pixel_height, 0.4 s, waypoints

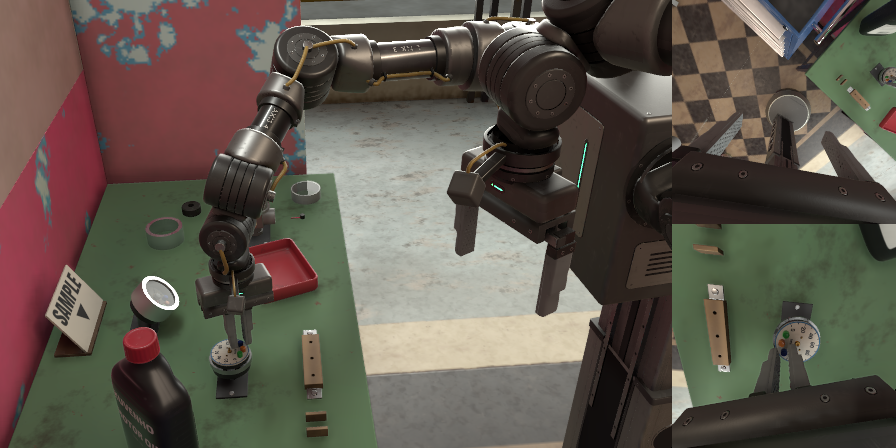R -166 789 892, 0 100 0, -92 0 -40, 13. L 167 444 600, 0 100 0, -53 0 85, 110. Base. Camera 862, -1 54 84, 100 1 0

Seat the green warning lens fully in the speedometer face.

R239340080500500500487 L503270418 B500500500
